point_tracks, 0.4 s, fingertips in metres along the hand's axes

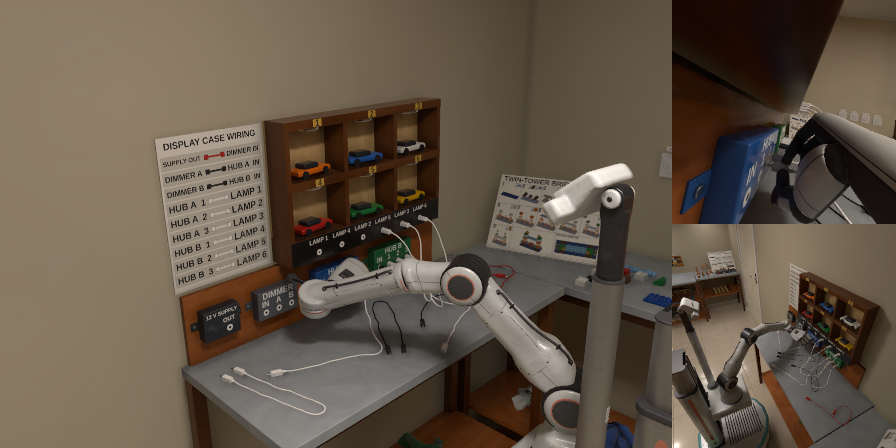R 47 191 1834, 14 40 90, 62 -75 24, 0, tips 25 51 154, 26 81 156, 10 64 89, -14 62 79, -32 60 72. Base. Camera 835, -4 -95 -31
0: (345.5, 271.8, 1.725)
1: (348.3, 287.0, 1.831)
2: (352.2, 282.1, 1.836)
3 thumb: (0.025, 0.051, 0.154)
4 index: (0.026, 0.081, 0.156)
5 middle: (0.010, 0.064, 0.089)
6 ring: (-0.014, 0.062, 0.079)
7 little: (-0.032, 0.060, 0.072)
base: (0.000, 0.000, 0.000)

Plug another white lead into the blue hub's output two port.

0: (345.1, 271.7, 1.728)
1: (347.8, 286.9, 1.834)
2: (351.7, 281.9, 1.839)
3 thumb: (0.028, 0.067, 0.147)
4 index: (0.029, 0.066, 0.148)
5 middle: (0.009, 0.064, 0.089)
6 ring: (-0.015, 0.061, 0.079)
7 little: (-0.031, 0.060, 0.071)
